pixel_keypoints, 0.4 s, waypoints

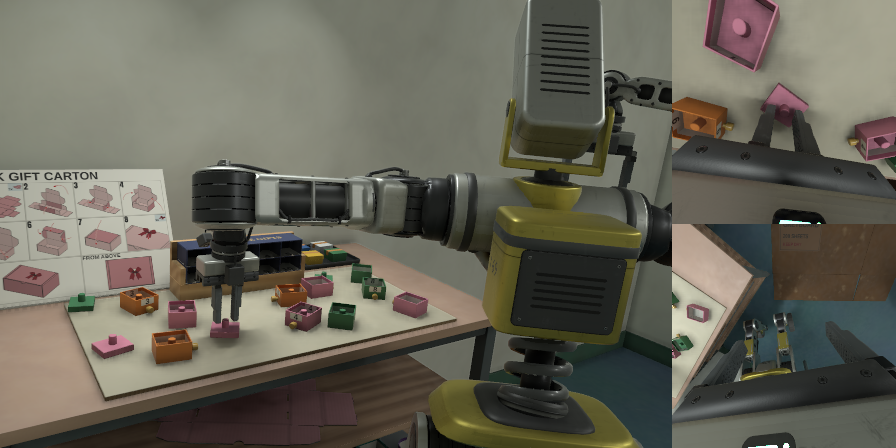R 546 -78 1161, -9 97 23, 99 10 -5, 110. L -217 179 1074, -9 97 23, 85 -5 53, 25. Base. Camera 490, 9 -97 -23

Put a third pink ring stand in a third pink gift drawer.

R765359500 L392554501395640496385641509 B500500500
